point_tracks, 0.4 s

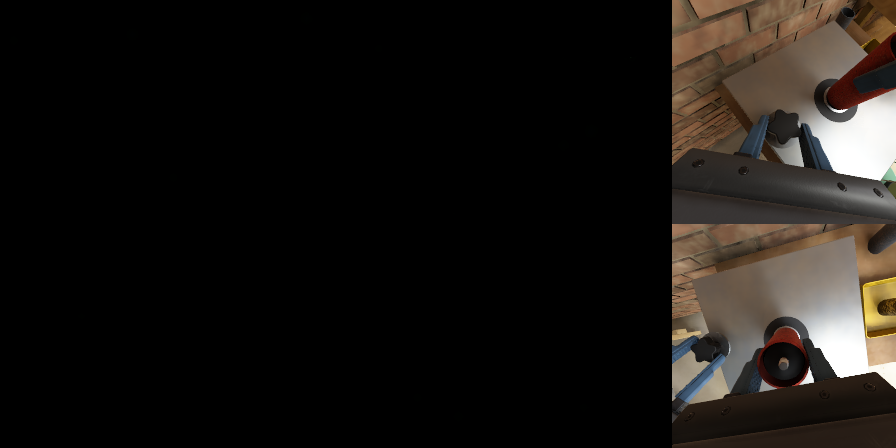R -117 -40 623, 14 86 48, 66 28 -69, 52. L -195 -45 741, 59 78 21, -13 35 -93, 43. Base. Camera 460, 3 -93 -36
0: (243.2, 124.2, 0.564)
1: (250.6, 193.0, 0.647)
2: (274.6, 203.8, 0.598)
10: (190.4, 147.5, 0.715)
11: (226.3, 204.3, 0.712)
12: (238.6, 194.5, 0.770)
base: (0.000, 0.000, 0.000)

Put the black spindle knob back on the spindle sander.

0: (243.3, 131.5, 0.567)
1: (251.0, 199.2, 0.650)
2: (274.1, 210.1, 0.602)
10: (190.4, 147.3, 0.715)
11: (227.1, 203.3, 0.716)
12: (237.8, 194.9, 0.765)
